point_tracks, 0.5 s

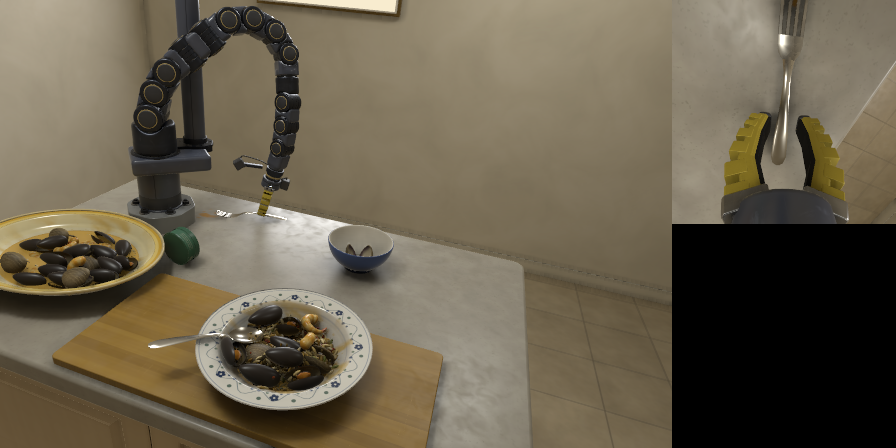R -195 -47 1226, -34 84 42, -3 -46 89, 27. Camera 558, 8 -89 -45
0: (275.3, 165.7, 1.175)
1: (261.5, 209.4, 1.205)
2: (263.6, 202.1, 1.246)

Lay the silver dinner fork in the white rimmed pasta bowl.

0: (274.0, 170.3, 1.180)
1: (260.5, 213.6, 1.210)
2: (262.5, 206.5, 1.250)
